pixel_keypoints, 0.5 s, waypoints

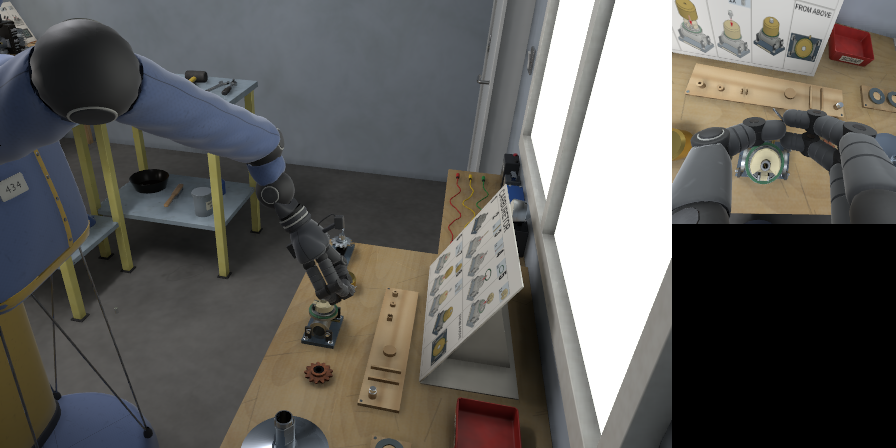R 23 146 1130, 54 81 22, -17 36 -92, 0, tips 0 -9 158, 15 8 160, -15 6 159. Base. Camera 810, 2 -87 -50

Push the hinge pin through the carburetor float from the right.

R435560519477616501478617500t500500499i500499500m500500499 B500500500
